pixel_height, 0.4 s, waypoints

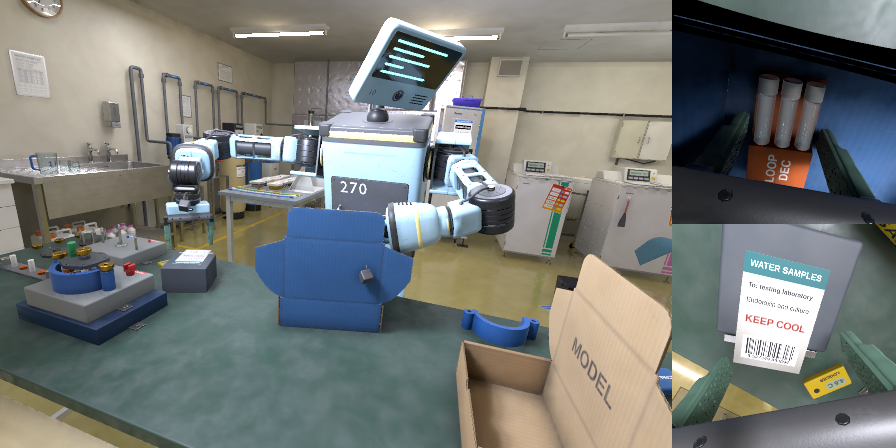R -416 338 912, 0 100 0, -85 0 -52, 102. L 70 433 740, 0 100 0, -100 0 4, 65. Base. Camera 449, 2 27 96, 100 -6 0

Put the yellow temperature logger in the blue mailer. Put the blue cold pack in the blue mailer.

R170237099500473500500 L356281096500506500500 B500500500
